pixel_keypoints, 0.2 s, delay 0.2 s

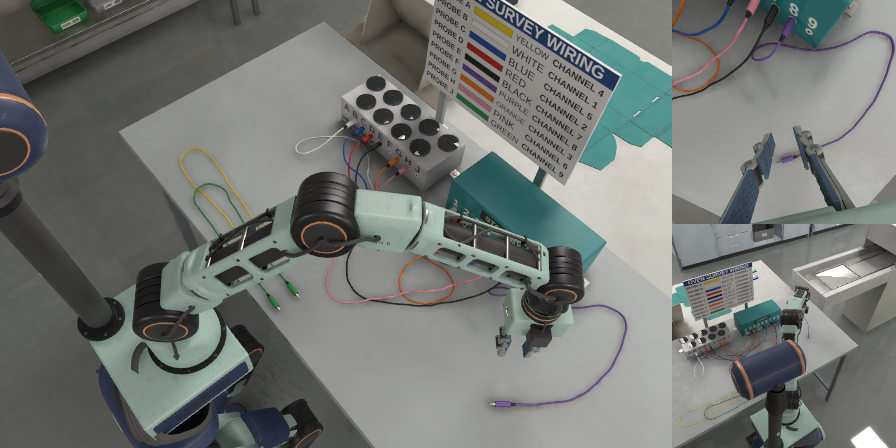R 333 228 1091, 3 54 84, 100 3 -6, 35. Base. Camera 1134, -2 -55 -84

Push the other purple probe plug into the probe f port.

R694681475664699488690737467 B500500500
